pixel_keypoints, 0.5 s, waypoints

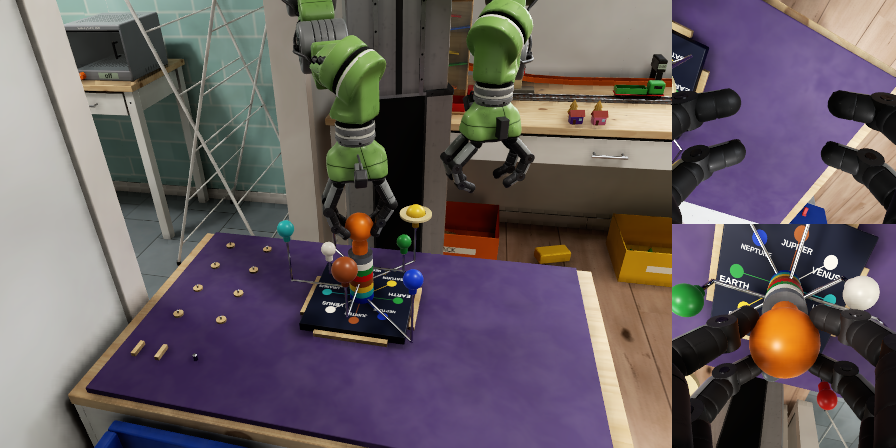R 39 1 861, 6 85 52, -100 9 -3, 31, tips 19 -23 146, 18 24 146, -18 23 146, -18 -23 146. L 256 -68 905, 6 85 52, 98 -15 13, 50, tips 19 33 132, 18 -33 132, -18 -33 132, -18 33 132. Base. Camera 1408, -6 -85 -52

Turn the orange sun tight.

R519399501528505484516492517t500510496i500485495m500486496r500513496 L652342500666436500626444500t500500500i500500500m500499500r500501500 B500500500
